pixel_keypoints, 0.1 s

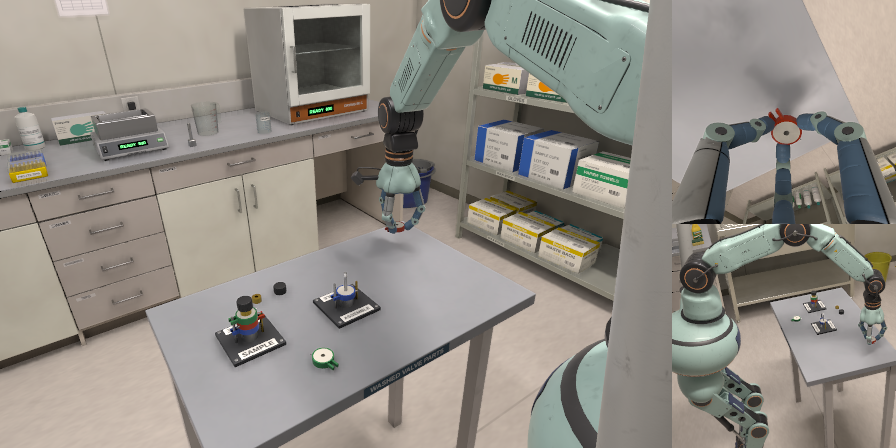R 140 0 1020, 4 89 45, 53 -40 75, 30, tips 0 -21 145, 22 12 146, -20 10 146. Base. Camera 524, -3 -89 -45

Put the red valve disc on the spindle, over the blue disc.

R555424472554505476555495470t500510496i485492493m516492493
